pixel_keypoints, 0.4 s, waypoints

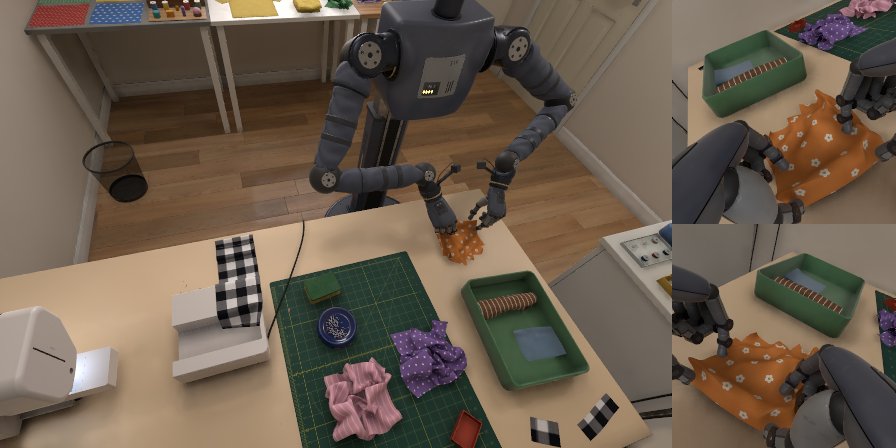R 377 10 1129, 27 47 84, 39 75 -54, 19, tips 15 23 124, 15 71 126, 6 43 74, -10 40 66, -21 39 60. L 480 -6 1151, -41 59 69, -12 -79 61, 19, tips 15 -23 124, 16 -71 125, 6 -44 74, -10 -40 66, -21 -39 60. Base. Camera 1677, 8 -58 -81

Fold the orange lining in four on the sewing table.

R614467450606486459616503455t500500500i500500499m500500500r500500500l500500500 L671454460642481464645491469t500500500i500500500m500500500l500500500 B500500500
